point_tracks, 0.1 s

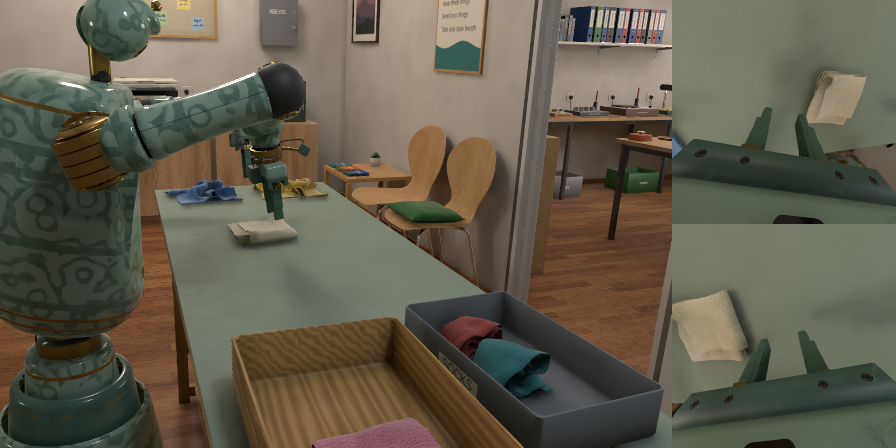R -139 -31 1373, 9 91 40, 41 33 -85, 40. L -251 -147 1724, 8 100 -5, 31 -7 -95, 34. Base. Camera 469, 2 -96 -28
0: (266.7, 159.3, 1.325)
1: (269.6, 205.5, 1.399)
2: (278.3, 213.7, 1.347)
10: (243.9, 130.1, 1.730)
11: (248.8, 170.0, 1.698)
12: (245.6, 172.9, 1.750)
base: (0.000, 0.000, 0.000)

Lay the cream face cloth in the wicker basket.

0: (263.4, 159.6, 1.358)
1: (266.3, 204.3, 1.433)
2: (274.8, 212.6, 1.383)
